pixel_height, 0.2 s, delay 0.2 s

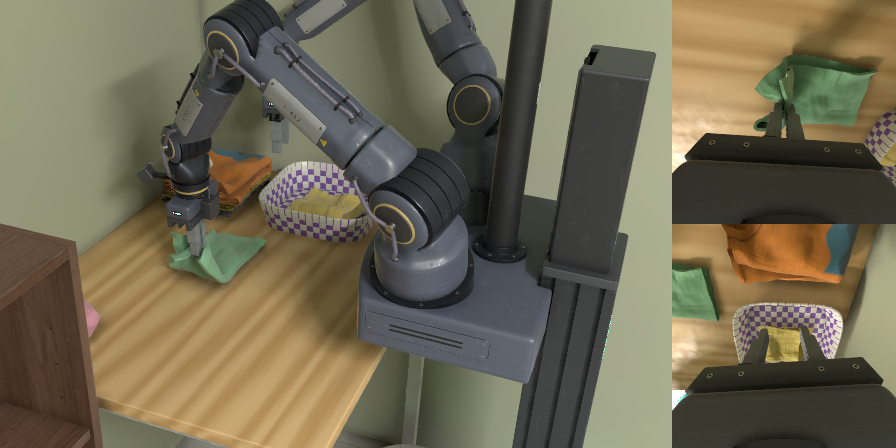R -97 708 1673, 0 100 0, 22 0 98, 44. L -234 793 1365, 3 100 8, 35 -8 93, 6. Base. Camera 866, 1 48 88, 100 -3 0

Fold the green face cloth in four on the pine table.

R280141157 L206231087498500501498 B500500500
